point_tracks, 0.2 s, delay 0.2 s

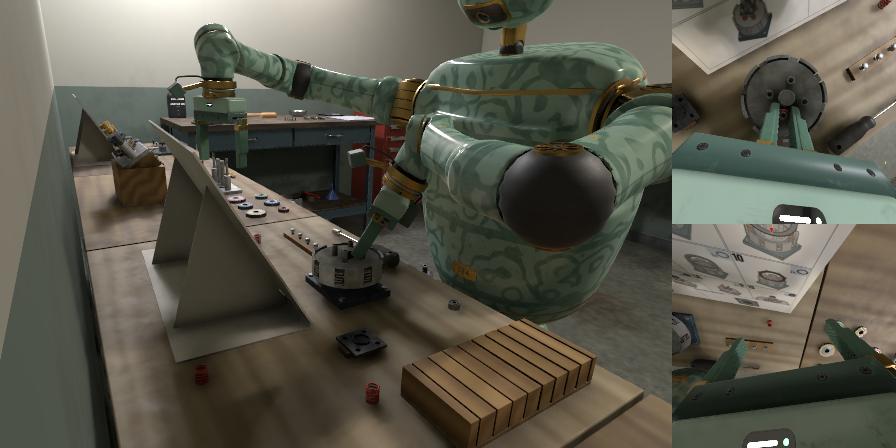R -235 -137 895, -3 95 31, -79 -21 58, 110. L 42 41 729, -48 80 37, 23 -29 93, 15. Base. Camera 342, 2 -95 -31
0: (218.1, 96.4, 0.858)
1: (242.1, 161.0, 0.858)
2: (202.0, 153.0, 0.933)
10: (397.9, 188.7, 0.684)
11: (361.9, 244.1, 0.745)
12: (358.2, 251.2, 0.713)
base: (0.000, 0.000, 0.000)

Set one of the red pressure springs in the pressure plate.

0: (218.3, 96.1, 0.858)
1: (242.3, 160.7, 0.858)
2: (202.2, 152.8, 0.933)
10: (397.9, 189.1, 0.684)
11: (362.6, 242.8, 0.753)
12: (357.1, 253.5, 0.705)
